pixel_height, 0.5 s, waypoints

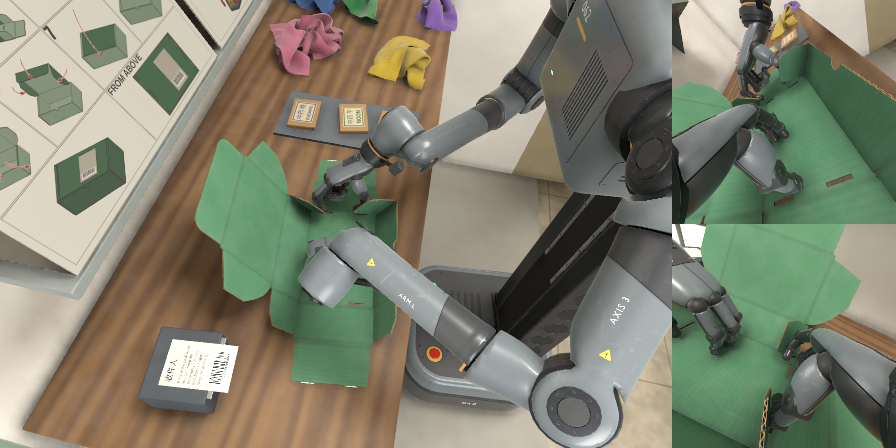R 24 780 570, -4 94 -34, -100 -1 8, 33, tips 17 12 111, 27 80 112, 6 44 75, -13 41 67. L 5 789 413, -1 100 1, 7 1 -100, 62, tips 17 -7 124, 27 -83 125, 6 -89 125, -16 -87 121. Base. Camera 808, 2 83 56, 100 -2 0

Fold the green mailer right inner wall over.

R343172053506481500501t500500500i500500500m500500500r500500500 L330279003498500498498t500495500i500496499m500498502r500500500
